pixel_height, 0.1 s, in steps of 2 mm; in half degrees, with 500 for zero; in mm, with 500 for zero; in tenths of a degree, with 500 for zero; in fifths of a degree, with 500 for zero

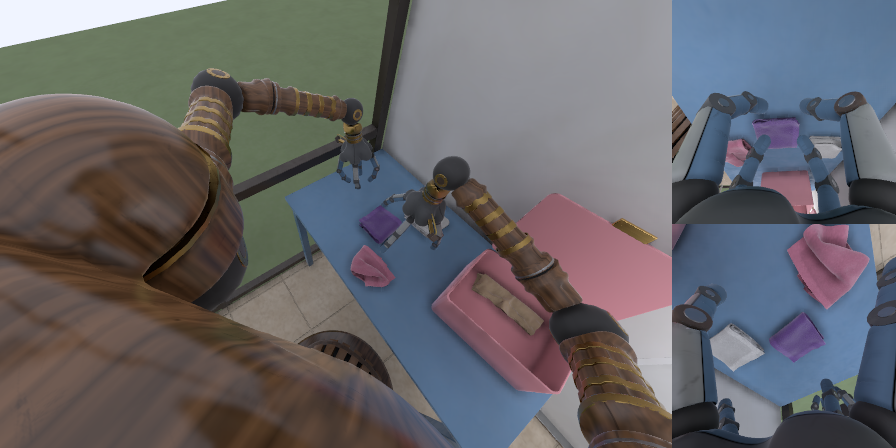R 251 708 437, -9 99 10, -70 -14 70, 195, tips 0 -109 179, 145 0 159, 0 109 179, -146 0 158. L 96 759 694, 16 97 -17, 13 15 98, 68, tips 0 44 179, 44 0 179, 0 -44 179, -44 0 179. Base. Head 35 58. Camera 1687, 0 85 53, 100 0 0

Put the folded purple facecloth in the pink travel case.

R407224486500500500480t500514500i502500498m500488499r500500500 L358178464500500500499t500500499i500500500m500500500r500500500 B500500500 E499500
